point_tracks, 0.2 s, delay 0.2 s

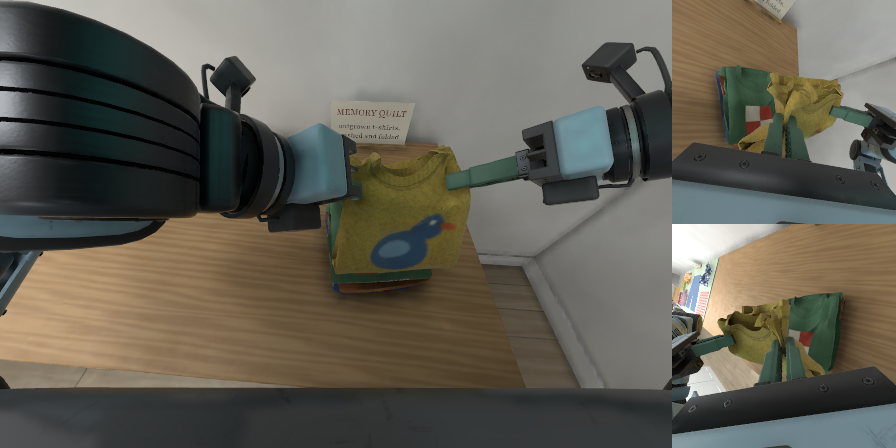R 160 -55 289, -66 11 74, 74 -4 67, 7. L 15 -39 275, 57 -1 82, 82 -11 -57, 6. Base. Head 0 52. Camera 1231, 0 -62 -79
0: (602.5, 147.4, 0.201)
1: (454.7, 179.3, 0.280)
2: (462.5, 181.3, 0.299)
10: (267.4, 173.9, 0.176)
11: (356.8, 189.0, 0.267)
12: (338.7, 193.0, 0.282)
base: (0.000, 0.000, 0.000)
head: (0.001, 0.906)

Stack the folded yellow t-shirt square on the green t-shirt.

0: (573.4, 166.0, 0.223)
1: (443.8, 191.2, 0.301)
2: (451.2, 192.4, 0.319)
10: (269.3, 193.5, 0.197)
11: (352.2, 200.8, 0.288)
12: (335.5, 204.1, 0.303)
head: (0.004, 0.906)
